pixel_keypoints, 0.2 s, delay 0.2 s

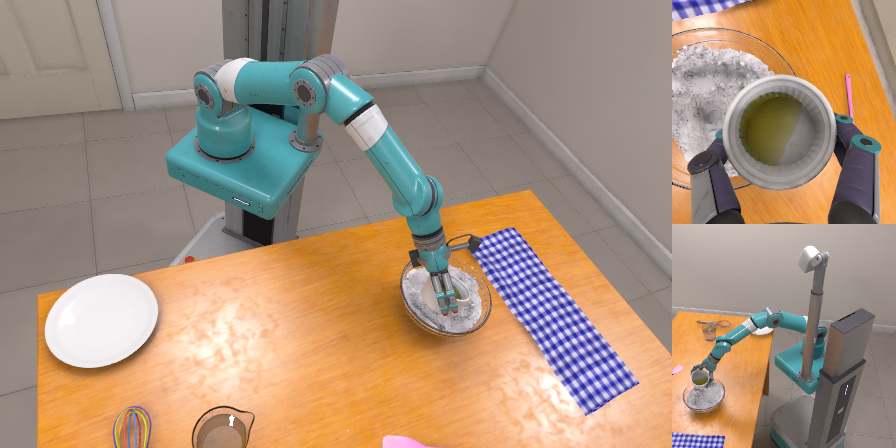R 218 141 886, 32 84 43, -2 46 -89, 79, tips 0 -51 123, 10 42 123, -10 43 123. Camera 1620, 16 -63 -76

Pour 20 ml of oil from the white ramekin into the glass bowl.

R595530496601586491617622504t500537498i500464492m500464493
